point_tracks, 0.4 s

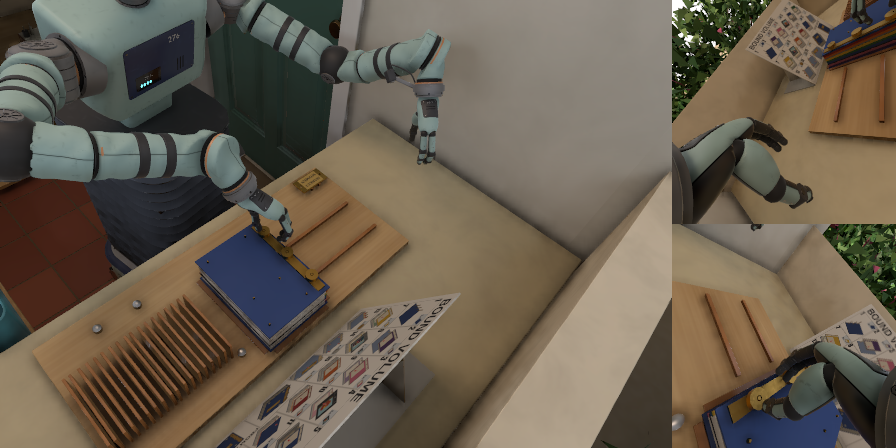R -131 13 920, -11 61 78, 94 32 -12, 34, tips 12 16 105, 20 62 105, 5 63 105. L 182 -169 1039, -10 62 78, -19 -78 59, 60, tips 13 -3 104, 18 -76 105, 4 -76 105. Base. Camera 858, 10 -61 -78
0: (269.0, 189.2, 0.826)
1: (256.7, 225.3, 0.924)
2: (281.7, 234.2, 0.917)
3: (0.012, 0.016, 0.105)
4: (0.020, 0.062, 0.105)
5: (0.005, 0.063, 0.105)
10: (430.4, 103.7, 0.946)
11: (411.1, 135.5, 1.063)
12: (421.7, 160.0, 1.016)
13: (0.013, -0.003, 0.104)
14: (0.018, -0.076, 0.105)
15: (0.004, -0.076, 0.105)
base: (0.000, 0.000, 0.000)

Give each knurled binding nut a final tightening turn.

0: (294.1, 209.8, 0.801)
1: (277.4, 250.1, 0.890)
2: (305.3, 249.4, 0.898)
3: (0.013, 0.016, 0.105)
5: (0.006, 0.062, 0.105)
10: (430.6, 104.1, 0.946)
11: (411.3, 135.9, 1.063)
12: (421.7, 160.4, 1.016)
13: (0.013, -0.004, 0.104)
